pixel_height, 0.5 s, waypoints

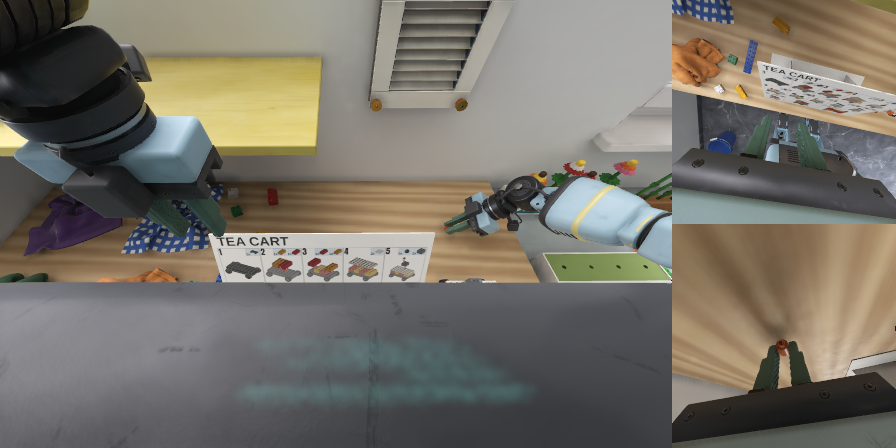R 355 592 372, -52 85 7, -13 0 -99, 15. L -162 220 142, 0 100 0, 100 0 0, 35. Base. Head 0 57. Camera 623, 0 84 55, 100 0 0

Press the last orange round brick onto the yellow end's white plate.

R447228026490500432485 L196224403500500502500 B500500500 E500499
